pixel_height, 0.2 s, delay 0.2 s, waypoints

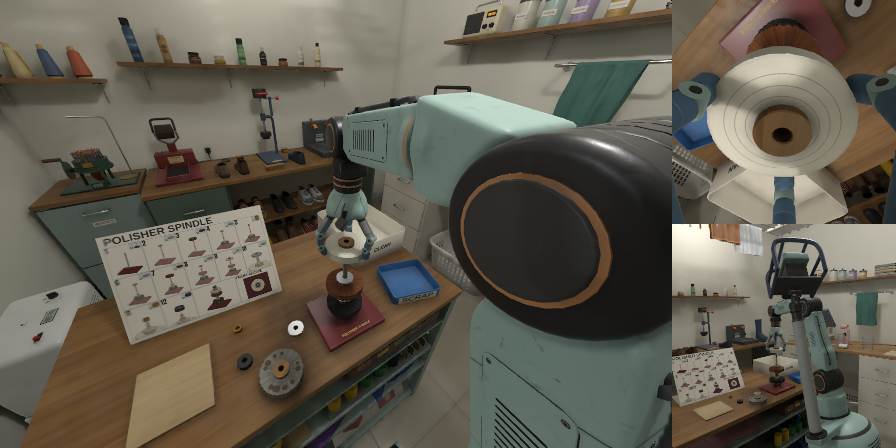R 24 340 434, 0 100 -1, -77 0 63, 94, tips 0 -56 146, 47 27 146, -47 28 147. Base. Camera 613, 0 54 84, 100 0 0

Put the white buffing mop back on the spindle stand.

R344248261500500500485t500541490i450470478m551470478 B500500500
